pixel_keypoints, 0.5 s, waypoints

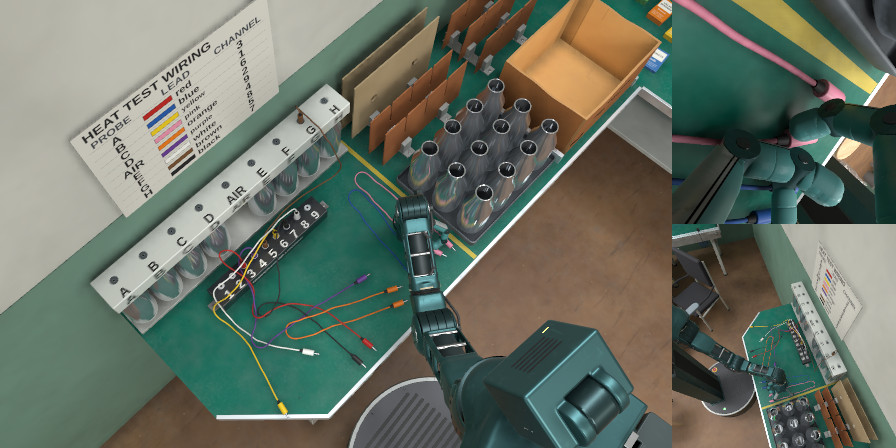R 245 65 1609, 52 51 68, 60 35 -72, 24, tips 0 29 105, 12 7 135, -16 9 136. Base. Camera 1505, 1 -39 -92

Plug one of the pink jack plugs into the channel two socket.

R576495488593529485601536492t500499499i489493490m513492491 B500500500
